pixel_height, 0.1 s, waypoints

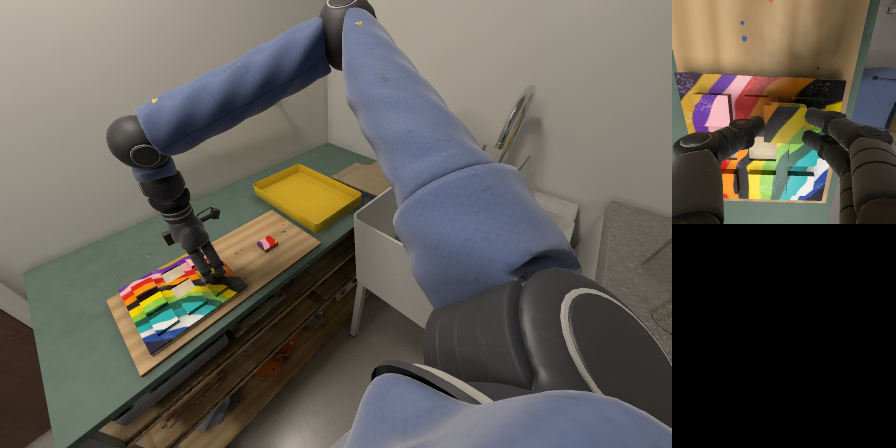R -352 530 442, 1 100 0, 73 0 -69, 45, tips 0 -34 177, 15 34 178, -15 34 178. Head -42 40. Camera 616, 0 65 76, 100 0 0

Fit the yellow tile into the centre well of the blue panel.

R176278068500497501486t500511497i500492498m500492498 E503500
